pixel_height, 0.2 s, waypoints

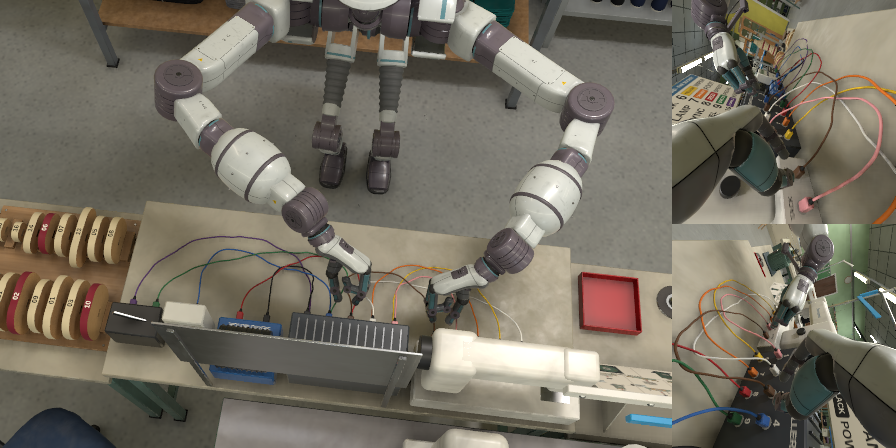R 47 1588 543, -8 78 -62, 97 -9 -24, 9, tips 22 37 153, 26 79 155, 8 54 90. L 284 1659 515, -12 81 -58, 99 12 -3, 8, tips 21 -37 153, 25 -77 155, 9 -54 84. Base. Camera 1757, 1 91 42, 100 -1 0

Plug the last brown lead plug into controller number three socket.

R332278187501502500499t500500500i497499500m500501502 L448301124500498500501t500500500i499498500m499500507 B500500500
